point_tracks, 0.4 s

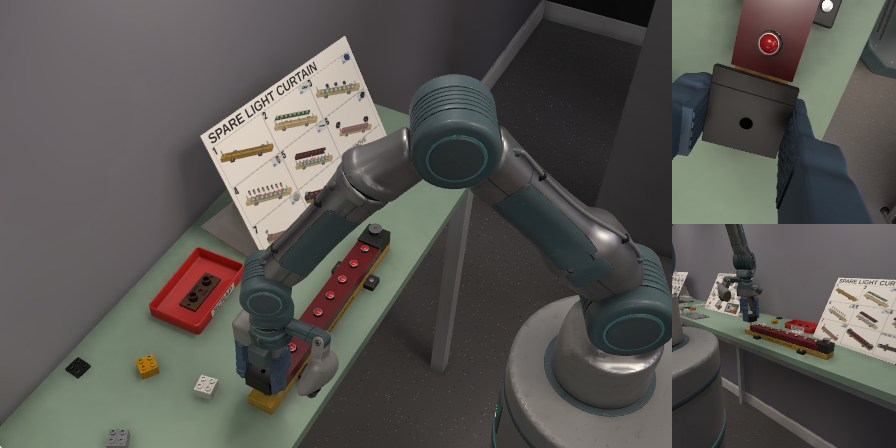R -99 260 1428, 0 70 71, 88 34 -34, 47. Base. Camera 1276, 0 -70 -71
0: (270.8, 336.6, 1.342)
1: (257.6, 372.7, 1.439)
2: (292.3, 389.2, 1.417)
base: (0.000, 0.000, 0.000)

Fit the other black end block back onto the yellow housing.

0: (272.9, 347.3, 1.362)
1: (262.0, 383.4, 1.457)
2: (291.4, 397.4, 1.437)
